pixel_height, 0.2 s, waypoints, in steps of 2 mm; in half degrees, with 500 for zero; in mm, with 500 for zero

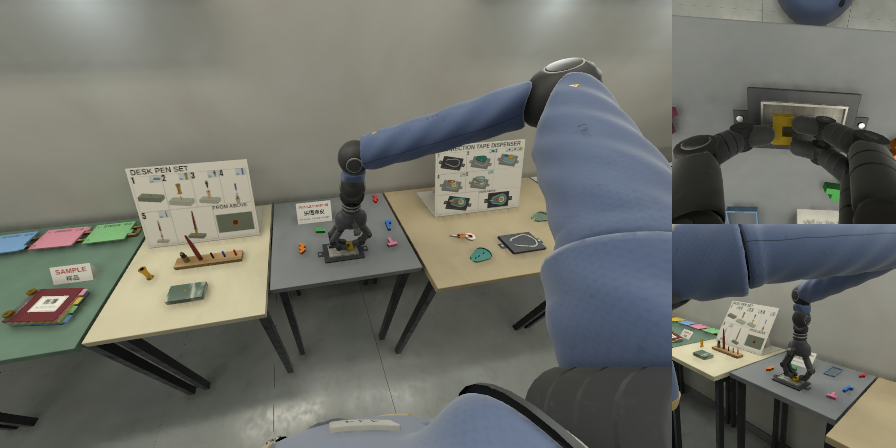R 48 639 564, 0 100 0, -99 0 -17, 18, tips 0 -22 159, 15 18 160, -15 18 160. Camera 1445, 0 68 73, 100 0 0

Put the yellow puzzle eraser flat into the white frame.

R348245400500500500485t500505498i500497498m500497498
